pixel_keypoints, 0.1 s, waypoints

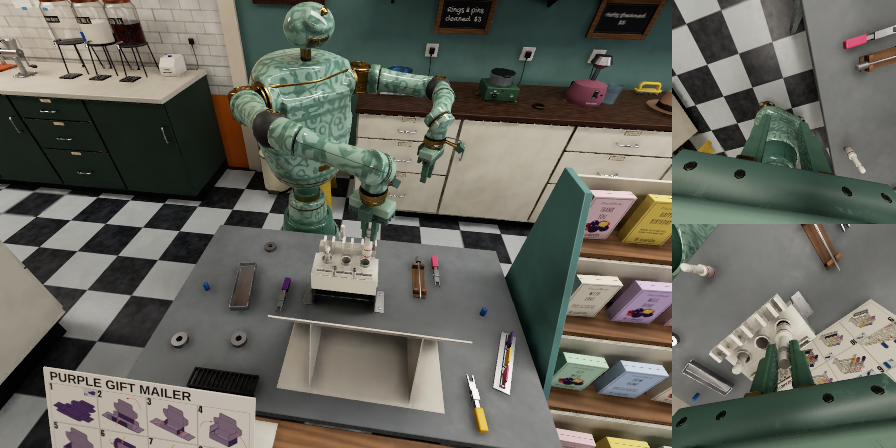R 90 28 873, 0 75 66, 84 36 -41, 15. L 322 -169 1145, -1 76 66, -61 51 -60, 34. Base. Camera 858, 1 -76 -66

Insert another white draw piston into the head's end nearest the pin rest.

R535467510527516507536522511 L595382501585433500592423500 B500500500
